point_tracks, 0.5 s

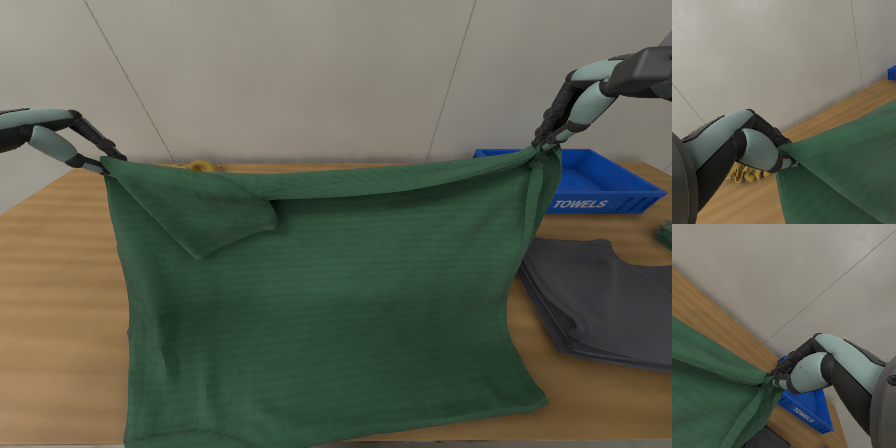R 270 -107 288, 3 52 86, 14 -85 51, 0, tips 11 35 104, 18 42 106, 2 42 104. L -300 -80 314, 43 46 78, 0 86 -51, 0, tips 12 -29 106, 18 -41 105, 3 -39 106. Base. Head 0 28. Camera 441, 0 -71 -70
0: (656.3, 18.7, 0.185)
1: (547.6, 144.9, 0.283)
2: (542.4, 134.6, 0.293)
3: (0.011, 0.035, 0.104)
4: (0.018, 0.042, 0.106)
5: (0.002, 0.042, 0.104)
10: (-21.7, 86.4, 0.221)
11: (117.6, 171.6, 0.309)
12: (124.5, 161.1, 0.319)
13: (0.012, -0.029, 0.106)
14: (0.018, -0.041, 0.105)
15: (0.003, -0.039, 0.106)
base: (0.000, 0.000, 0.000)
head: (0.001, 0.488)

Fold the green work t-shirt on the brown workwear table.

0: (659.1, 17.5, 0.184)
1: (548.8, 144.8, 0.281)
2: (543.5, 134.5, 0.291)
3: (0.016, 0.065, 0.088)
4: (0.015, 0.021, 0.094)
5: (0.004, 0.034, 0.100)
10: (-25.4, 86.4, 0.219)
11: (115.8, 172.0, 0.307)
12: (122.8, 161.4, 0.318)
13: (0.017, -0.063, 0.089)
14: (0.015, -0.020, 0.093)
15: (0.005, -0.028, 0.099)
base: (-0.001, 0.000, 0.000)
